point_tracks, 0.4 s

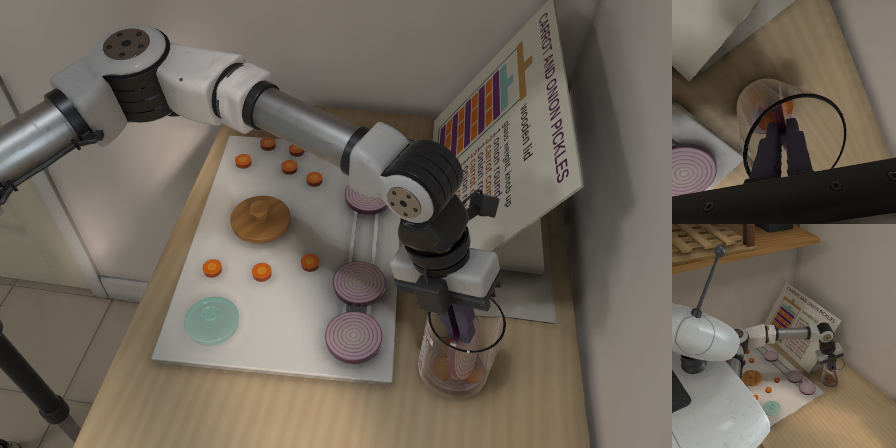R 150 127 721, 29 76 58, 80 14 -58, 7. Base. Camera 717, -1 -66 -75
0: (440.2, 256.2, 0.651)
1: (448.9, 325.3, 0.729)
2: (469.8, 330.7, 0.713)
base: (0.000, 0.000, 0.000)

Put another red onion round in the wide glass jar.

0: (440.1, 255.9, 0.651)
1: (443.1, 323.5, 0.734)
2: (475.7, 331.8, 0.709)
